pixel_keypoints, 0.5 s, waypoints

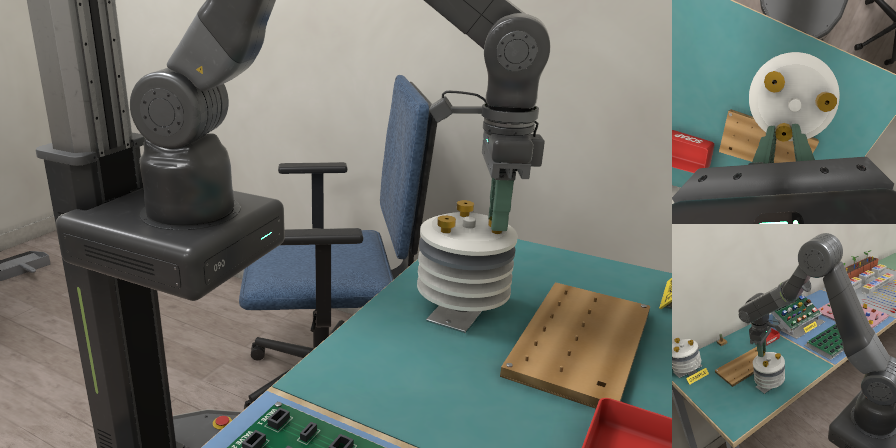R 220 -9 855, 0 92 39, 11 -38 92, 22. Base. Camera 480, 0 -92 -39

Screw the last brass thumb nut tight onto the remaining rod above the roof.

R668359502671499496647477508 B500500500
